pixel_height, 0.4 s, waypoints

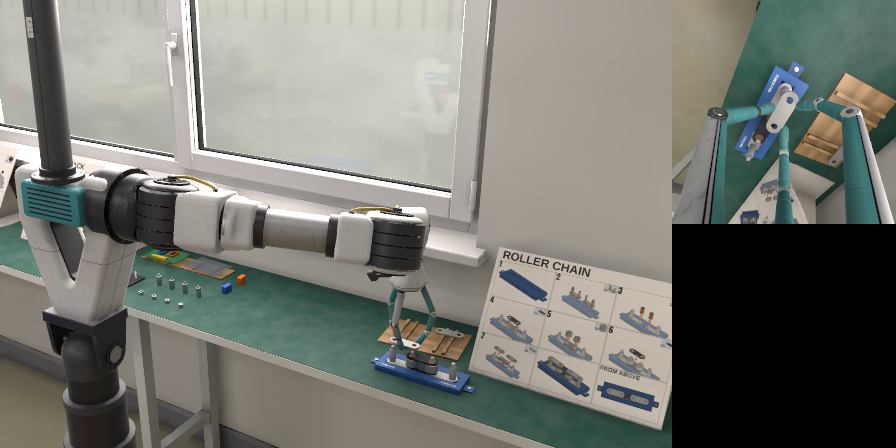R 170 822 1410, 0 100 0, 51 0 86, 36, tips 0 -21 200, 24 12 199, -22 13 200. Base. Camera 893, 0 35 94, 100 -1 0

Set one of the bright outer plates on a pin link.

R403344064500501501486t500508497i497495499m502495499 B500501500
